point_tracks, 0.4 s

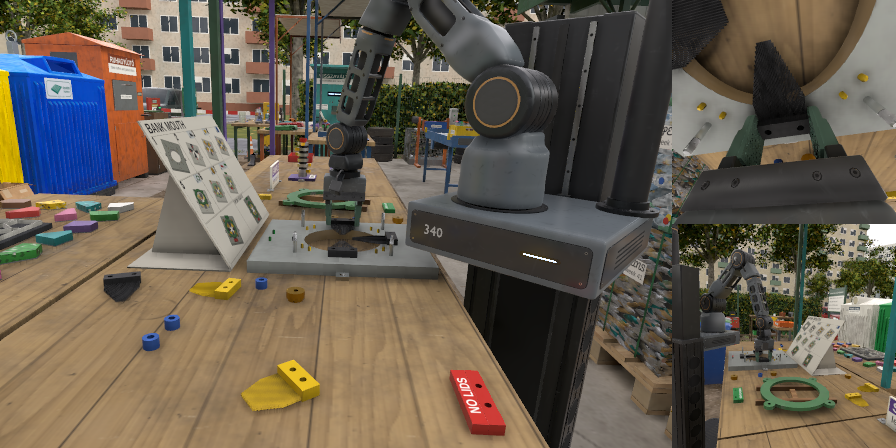R 16 -12 1038, -4 96 27, -100 -5 0, 55. Base. Camera 302, 3 -96 -26
0: (344.4, 167.4, 1.005)
1: (357.7, 218.8, 1.038)
2: (326.0, 217.3, 1.038)
base: (0.000, 0.000, 0.000)

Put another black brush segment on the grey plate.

0: (344.3, 169.1, 1.007)
1: (355.6, 220.3, 1.040)
2: (327.8, 218.9, 1.040)
